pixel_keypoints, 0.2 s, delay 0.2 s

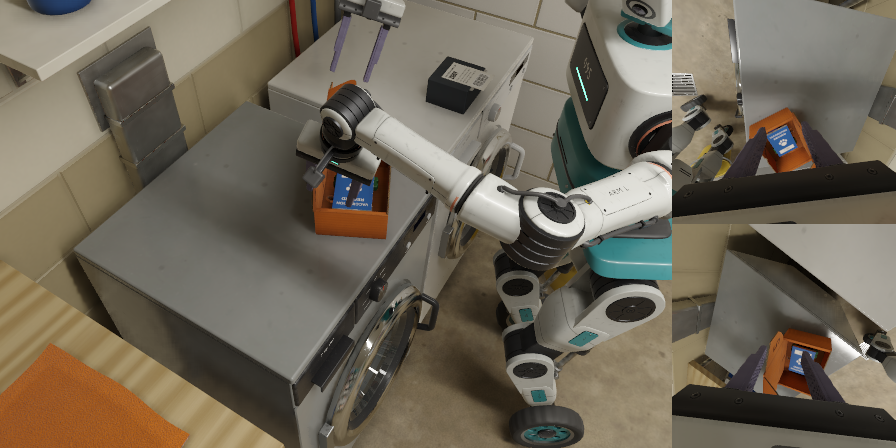R 32 -333 1267, -29 81 50, 95 27 11, 64. L -8 -60 1052, -10 37 92, -92 -39 6, 64. Base. Camera 962, -1 -66 -75

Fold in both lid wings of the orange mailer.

R508191512481272511519281504 L482392506457429505503441510 B500500500
